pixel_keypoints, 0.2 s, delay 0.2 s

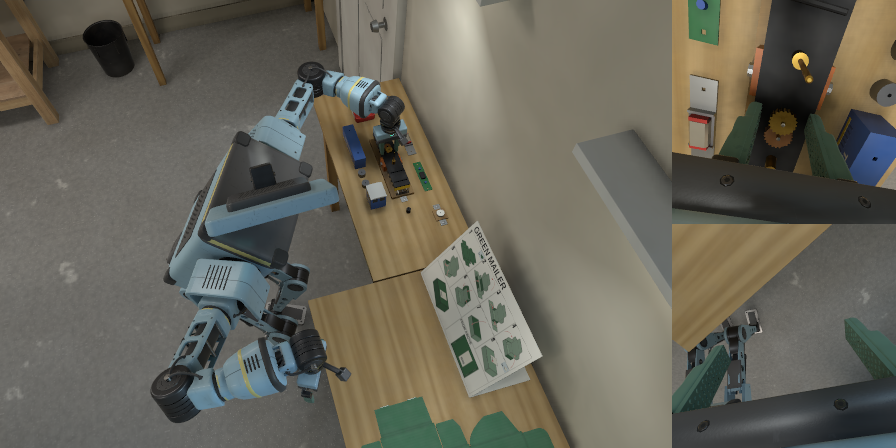R -52 383 1378, 4 51 86, -20 85 -50, 110. L 194 -273 1993, 5 51 86, -96 25 -10, 43. Base. Camera 1645, -4 -51 -86

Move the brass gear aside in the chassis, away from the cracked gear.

R475703500 L553355500548388501555386499 B500500500
